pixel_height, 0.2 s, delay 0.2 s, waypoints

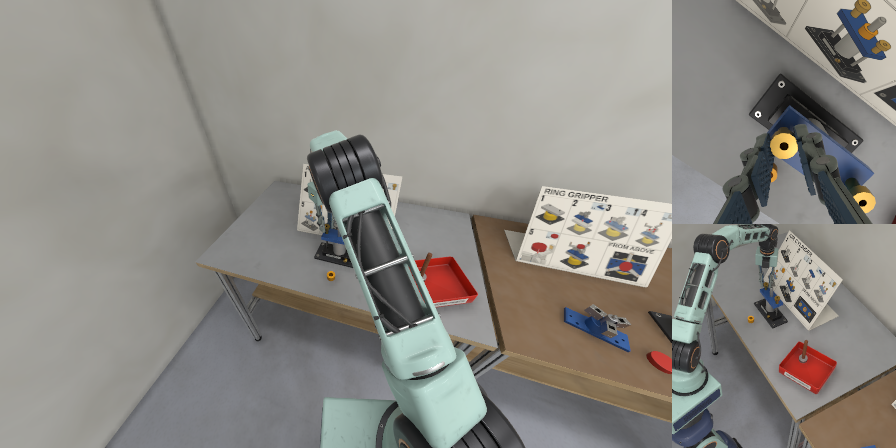R -36 557 619, 1 100 -1, 80 0 59, 24. Base. Camera 717, 0 67 75, 100 0 0

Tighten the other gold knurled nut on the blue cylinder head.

R326224161500500499508 B500500500
